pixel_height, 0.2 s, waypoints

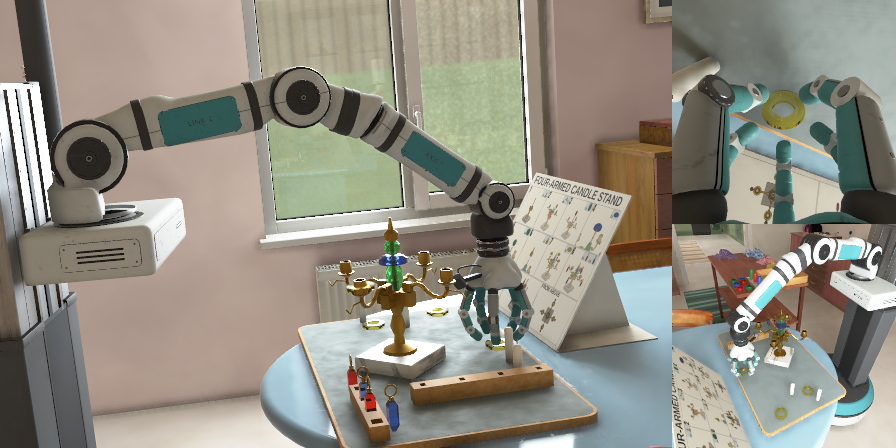R 262 496 1527, -1 100 -1, 26 1 97, 58, tips 0 -37 147, 35 -11 147, 22 30 147, -22 30 147, -34 -11 147. Base. Camera 543, -2 17 99, 100 9 0

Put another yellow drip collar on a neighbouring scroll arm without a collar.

R496330048500500500500t500501500i499500500m500499500r501500500l501500500 B500499500
